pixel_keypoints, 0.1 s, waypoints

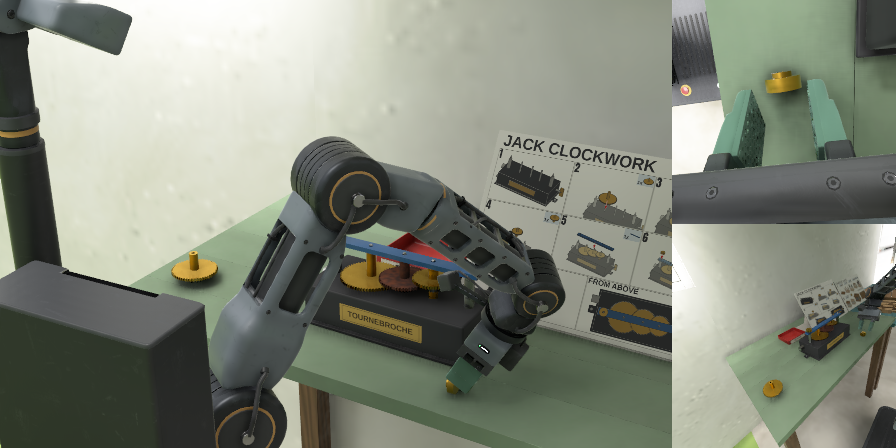R 189 212 1611, -41 70 58, 48 -37 79, 36. Base. Camera 893, -3 -91 -41

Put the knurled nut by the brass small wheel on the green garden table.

R665649506622735515627724497 B500500500
